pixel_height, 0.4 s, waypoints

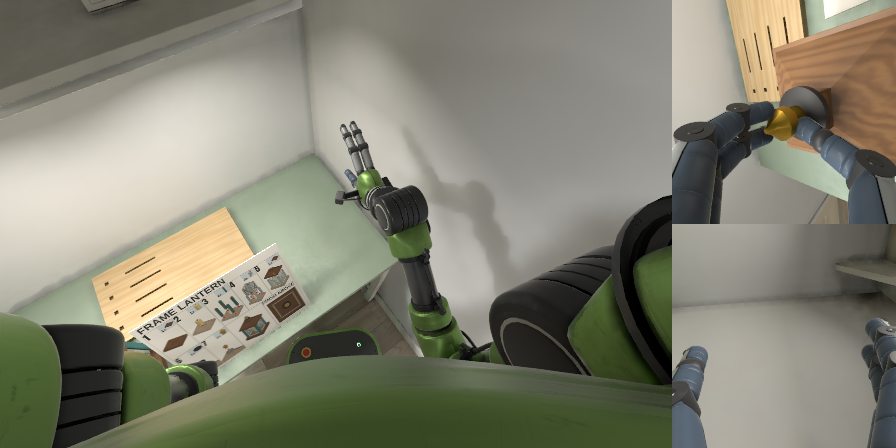R 32 532 445, -39 7 92, -3 -100 7, 126, tips 0 -75 146, 12 74 147, -12 74 147. L -619 742 -53, -17 76 63, 20 65 -73, 17, tips 0 18 145, 12 -16 146, -12 -15 146. Base. Head -8 64. Camera 1017, 0 90 44, 100 0 0

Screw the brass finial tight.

R348153485500500500500t500500500i500500500m500500500 L062386275500574500485t500473486i500522490m500521490 B500500500 E500499
